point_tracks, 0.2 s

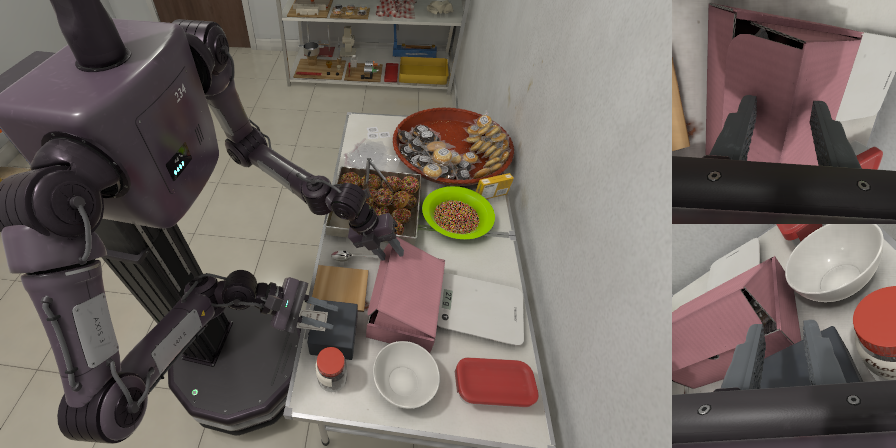R -15 209 885, 91 33 24, -27 93 -24, 30. L 141 75 1014, 54 61 58, 82 -24 -51, 42. Base. Camera 971, -3 -64 -77
0: (278.1, 300.5, 0.857)
1: (331.6, 304.9, 0.891)
2: (325.5, 326.6, 0.879)
10: (366.6, 223.9, 0.945)
11: (400.6, 249.5, 0.999)
12: (379.2, 254.5, 1.030)
base: (0.000, 0.000, 0.000)

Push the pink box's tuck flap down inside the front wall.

0: (269.3, 299.0, 0.854)
1: (323.3, 301.8, 0.892)
2: (315.9, 324.8, 0.886)
10: (359.7, 229.9, 0.965)
11: (397.1, 252.8, 1.010)
12: (377.4, 258.9, 1.046)
